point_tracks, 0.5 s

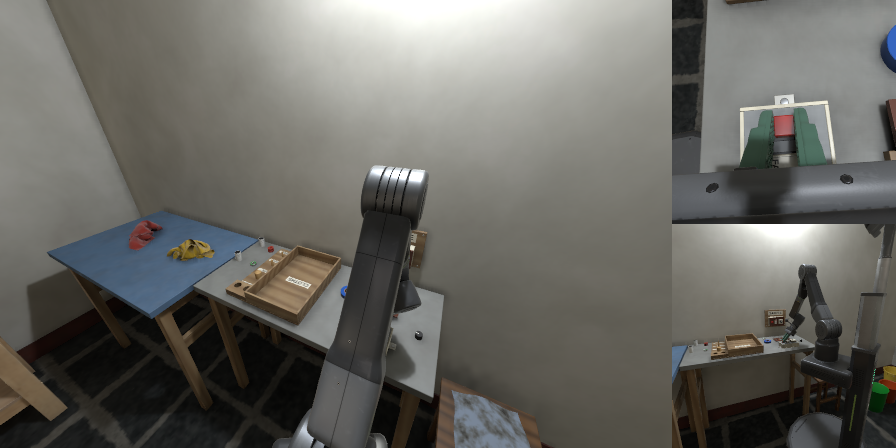R 63 329 799, -59 53 61, 44 -42 79, 17. Base. Camera 720, 0 -88 -47
0: (377.9, 308.1, 0.726)
1: (351.3, 323.1, 0.785)
2: (355.4, 315.1, 0.814)
base: (0.000, 0.000, 0.000)

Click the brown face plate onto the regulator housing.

0: (378.7, 304.2, 0.720)
1: (350.9, 321.3, 0.772)
2: (356.6, 310.2, 0.813)
